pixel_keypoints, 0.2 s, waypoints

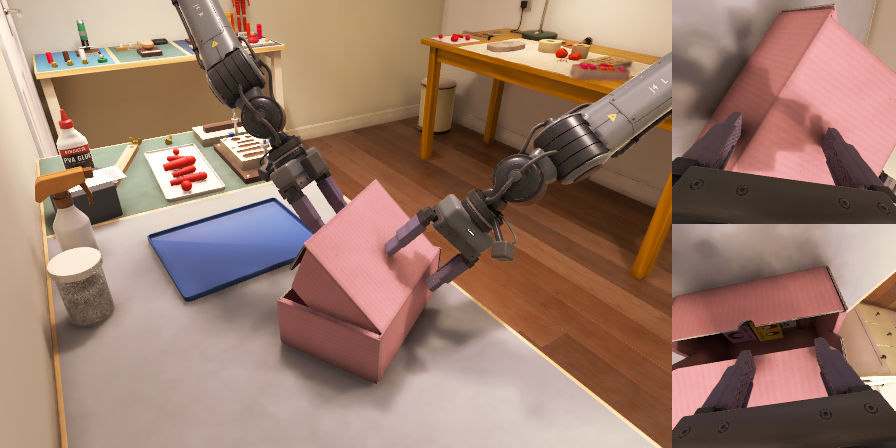R -10 -10 844, 55 83 14, 49 -46 74, 70. L 127 66 775, -70 62 34, -71 -58 -39, 94. Base. Camera 580, 0 -85 -52

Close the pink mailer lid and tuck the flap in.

R461419506487518504511486500 L632494508551535507596590507 B500500500
